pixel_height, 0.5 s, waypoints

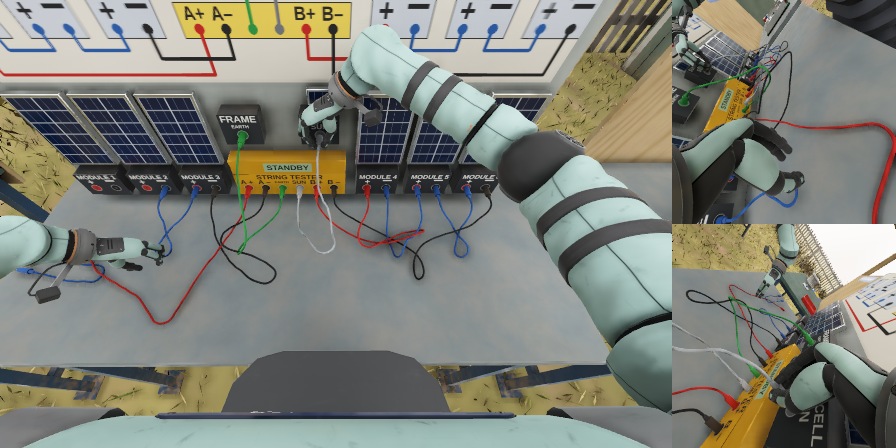R -35 382 474, 0 99 13, -100 0 0, 6, tips 12 30 103, 16 47 104, 4 50 105. L -409 543 274, -6 99 13, -91 0 -43, 26, tips 13 -20 104, 18 -59 105, 4 -59 105. Base. Head 0 54. Camera 632, 0 82 57, 100 0 0

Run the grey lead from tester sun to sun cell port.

R320140251499500500494t506534479i501477488m501485492 L146263089500500500501t500500500i501500500m500500500 B500500500
